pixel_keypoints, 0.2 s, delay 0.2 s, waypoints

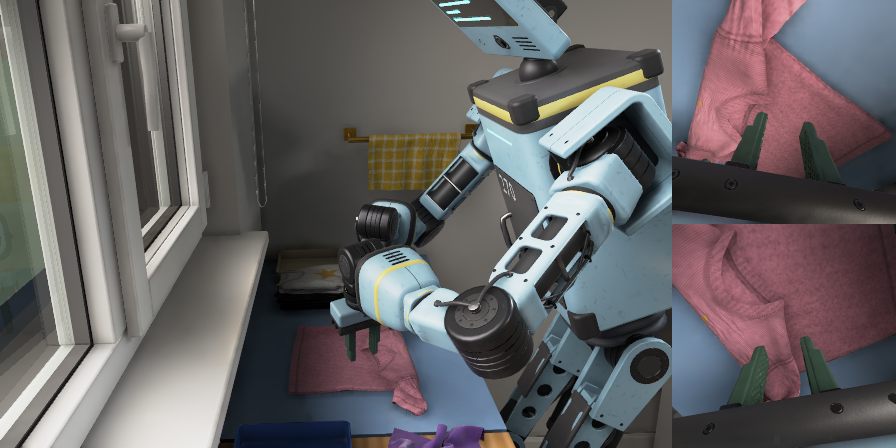R 74 198 1335, -6 97 24, -97 -11 21, 35. L 51 242 1196, 2 85 53, -92 22 -33, 35. Base. Camera 1416, -3 -95 -30

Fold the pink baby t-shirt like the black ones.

R538560498 L534613500520692500546680500 B500500500
